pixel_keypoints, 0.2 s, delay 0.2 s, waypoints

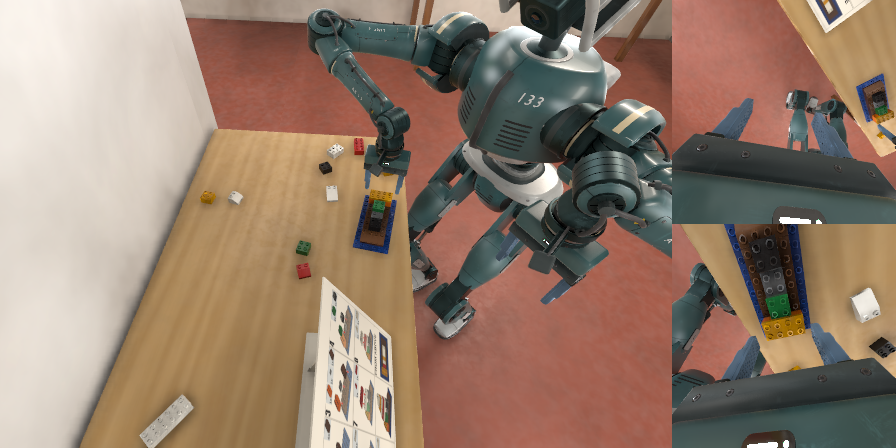R 129 -104 1002, -2 62 79, -97 -19 13, 73. L 307 81 588, -2 61 79, -54 -68 50, 82. Base. Camera 815, 2 -61 -79

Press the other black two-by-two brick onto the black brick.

R551393500562447500529438500 L725507502663540502714609501 B512517434
